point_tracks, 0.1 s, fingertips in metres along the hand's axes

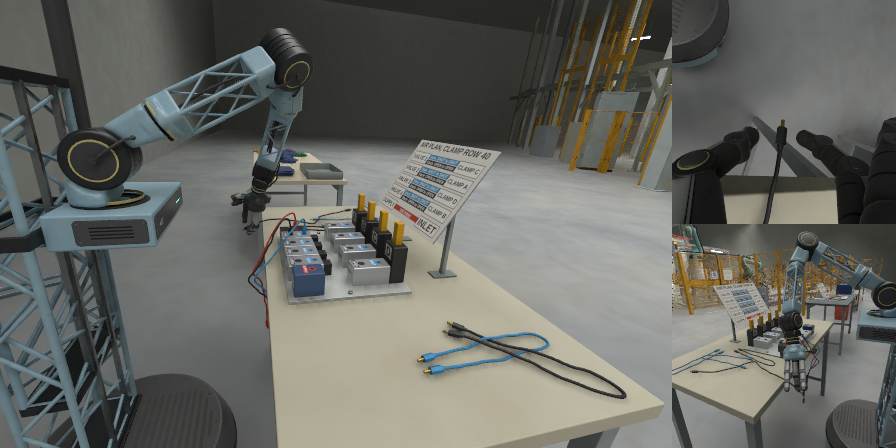R -387 -3 1342, -41 74 54, -44 -67 59, 48, tips 0 -44 176, 30 121 160, 0 26 178, -30 125 157. Base. Camera 1309, 5 -94 -32
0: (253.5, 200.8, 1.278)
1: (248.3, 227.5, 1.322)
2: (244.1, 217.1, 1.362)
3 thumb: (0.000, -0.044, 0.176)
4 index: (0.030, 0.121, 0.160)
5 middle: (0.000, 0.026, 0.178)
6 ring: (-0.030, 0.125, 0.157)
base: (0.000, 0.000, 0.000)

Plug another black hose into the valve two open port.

0: (254.0, 201.5, 1.279)
1: (248.2, 226.9, 1.329)
2: (244.9, 218.3, 1.361)
3 thumb: (0.000, -0.032, 0.176)
4 index: (0.030, 0.125, 0.156)
5 middle: (0.000, 0.024, 0.178)
6 ring: (-0.030, 0.124, 0.157)
